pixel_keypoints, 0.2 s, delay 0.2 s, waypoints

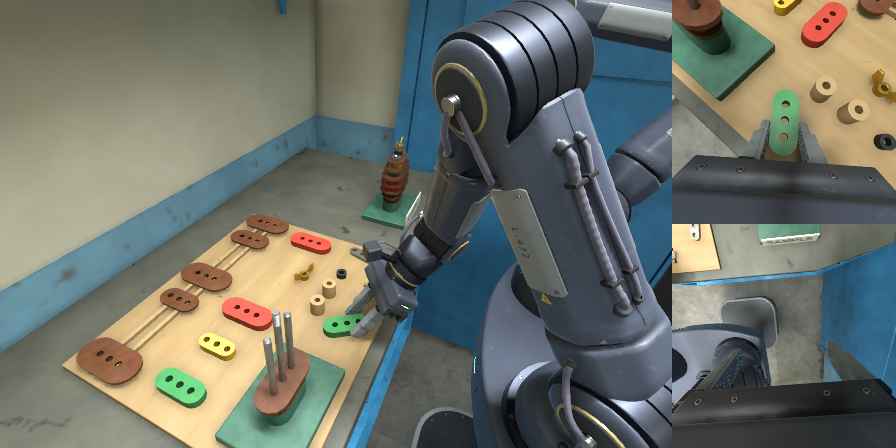R 389 -195 742, -2 83 56, 42 -50 76, 110. L 36 176 642, -60 72 36, -18 -56 81, 37. Base. Camera 534, 2 -83 -56

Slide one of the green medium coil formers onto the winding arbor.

R702270500 L562572493516624486522652501 B500500500
